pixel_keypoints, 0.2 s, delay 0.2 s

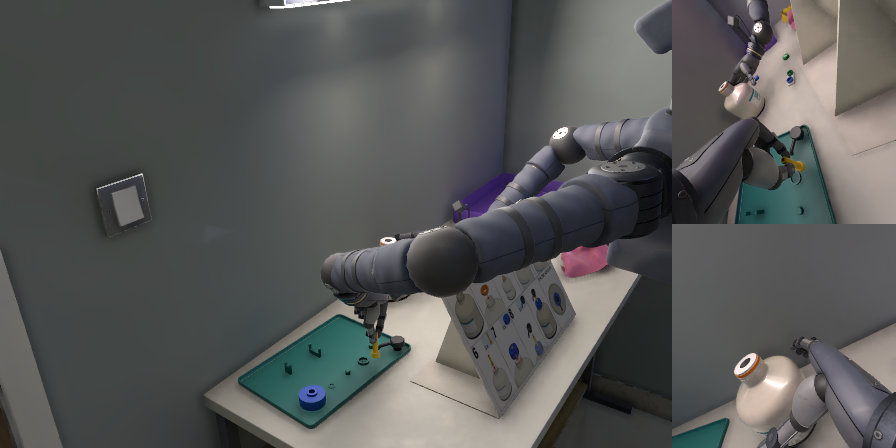R 161 89 1510, -80 56 -20, -44 -33 83, 96, tips 15 -30 113, 21 123 113, 4 123 114, -13 124 110, -29 119 91. L 82 230 1217, 5 91 40, -48 38 -79, 0, tips 15 -36 124, 16 -57 125, 7 -44 65, -10 -41 58, -21 -40 52. Base. Camera 775, -6 -92 -40

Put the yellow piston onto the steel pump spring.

R597511500t500500500i500500500m500500500r500501499l500501498 L539530509538610508541604509t501490496i502510496m500499498r500498498l500498498 B500500500
